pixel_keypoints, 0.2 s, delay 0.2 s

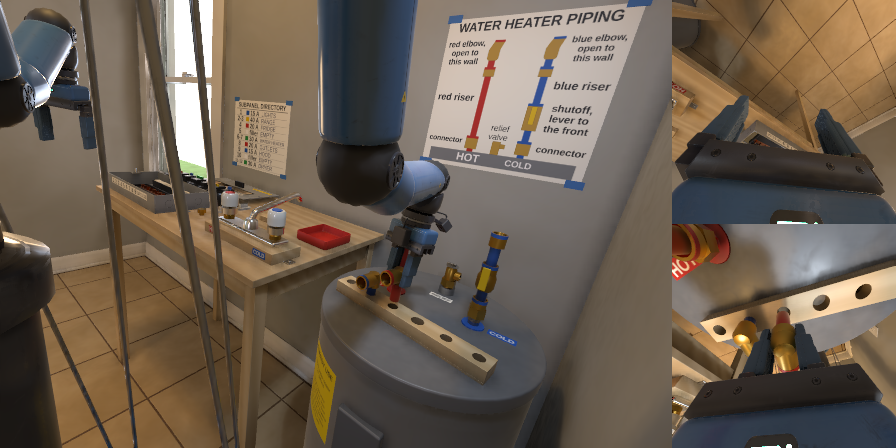R 138 118 674, -24 95 21, 60 32 -73, 32. L -628 -199 716, -18 91 38, -98 -20 1, 94. Camera 387, 13 -95 -28

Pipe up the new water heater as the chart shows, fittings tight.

R586449452567520488568531490 L225290499210365499257380499
